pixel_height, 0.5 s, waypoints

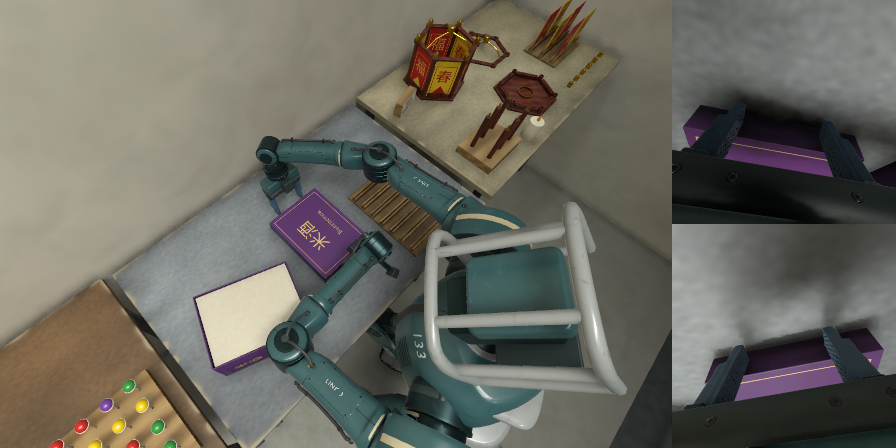R -109 979 598, 19 96 -19, 71 0 70, 80. L 91 981 395, -18 97 18, -71 0 -70, 80. Base. Camera 1008, 4 88 47, 100 -4 0

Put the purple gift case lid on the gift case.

R291205023501500500500 L347259026500500500500 B500500500
